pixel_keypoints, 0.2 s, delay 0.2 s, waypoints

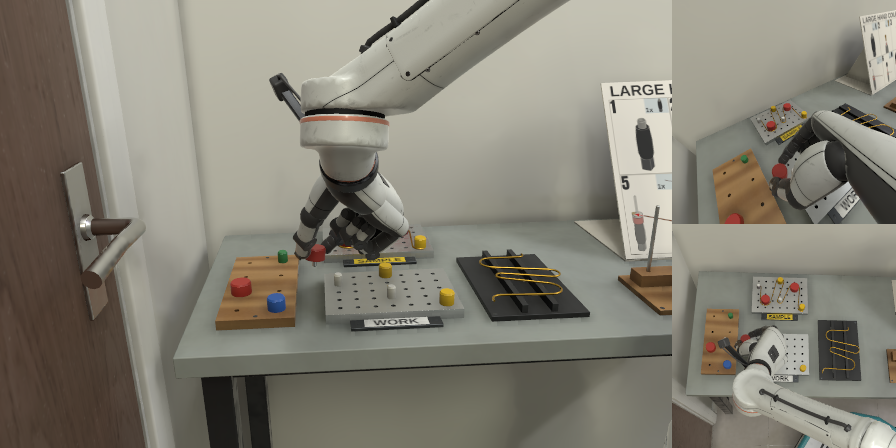R -24 30 810, -46 65 61, 73 -12 68, 13, tips 21 41 177, 22 87 178, 10 64 89, -14 60 80, -31 59 72. Camera 1196, -3 -94 -33

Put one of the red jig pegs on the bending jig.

R561449479506540472515538463t501509499i501492498m500499501r500500500l501500500
